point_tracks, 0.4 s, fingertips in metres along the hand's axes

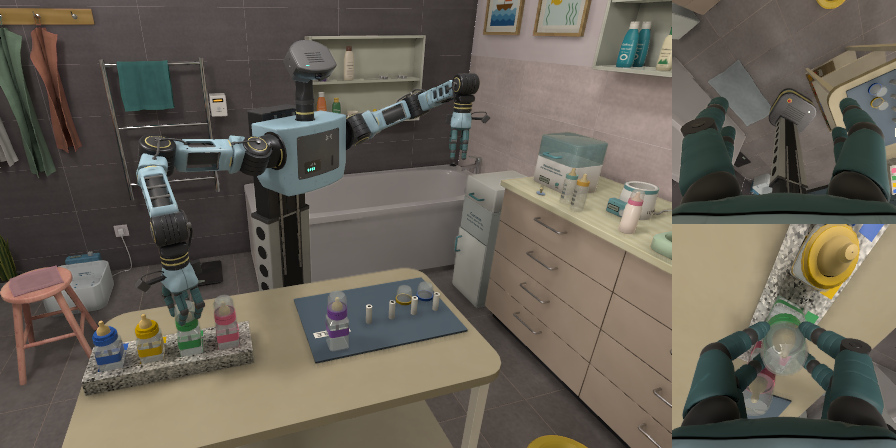R -357 211 998, 0 91 42, -69 -30 65, 28, tips 19 -21 130, 19 23 130, -19 22 130, -19 -22 130. L 422 -254 1461, 0 91 42, -21 42 -88, 112, tips 19 66 131, 19 -66 131, -19 -66 131, -19 66 131. Base. Camera 757, 0 -91 -42
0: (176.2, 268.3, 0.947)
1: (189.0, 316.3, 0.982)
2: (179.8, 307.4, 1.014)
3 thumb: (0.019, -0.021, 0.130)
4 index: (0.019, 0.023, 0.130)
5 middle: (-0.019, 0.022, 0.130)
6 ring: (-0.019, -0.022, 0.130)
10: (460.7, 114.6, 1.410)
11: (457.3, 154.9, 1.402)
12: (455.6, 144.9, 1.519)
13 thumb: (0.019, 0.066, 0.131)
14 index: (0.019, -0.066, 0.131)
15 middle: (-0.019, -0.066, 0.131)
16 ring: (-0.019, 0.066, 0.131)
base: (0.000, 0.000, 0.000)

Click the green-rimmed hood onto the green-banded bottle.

0: (176.2, 266.7, 0.947)
1: (187.7, 313.6, 0.987)
2: (181.2, 307.3, 1.009)
3 thumb: (0.018, -0.014, 0.129)
4 index: (0.019, 0.010, 0.127)
5 middle: (-0.019, 0.010, 0.127)
6 ring: (-0.019, -0.010, 0.127)
10: (460.6, 114.5, 1.411)
11: (457.2, 154.7, 1.404)
12: (455.5, 144.9, 1.520)
